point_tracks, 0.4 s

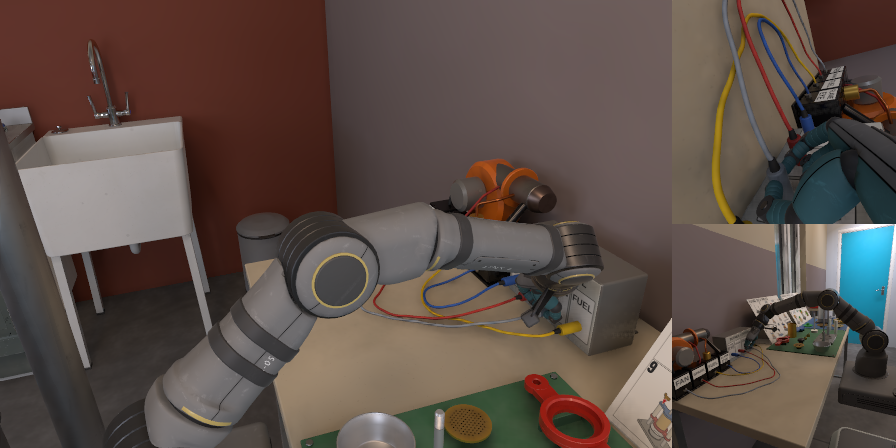R 331 139 793, 48 73 48, -30 -38 87, 4, tips 17 27 91, 16 50 92, 6 38 52. Base. Camera 509, -6 -91 -42
0: (522.2, 258.3, 0.734)
1: (550.3, 315.6, 0.782)
2: (540.1, 307.4, 0.803)
3: (0.017, 0.027, 0.091)
4: (0.016, 0.050, 0.092)
5: (0.006, 0.038, 0.052)
base: (0.000, 0.000, 0.000)

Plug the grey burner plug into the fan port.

0: (529.3, 259.0, 0.732)
1: (556.5, 315.7, 0.781)
2: (547.9, 308.9, 0.799)
3: (0.018, 0.050, 0.076)
4: (0.020, 0.028, 0.075)
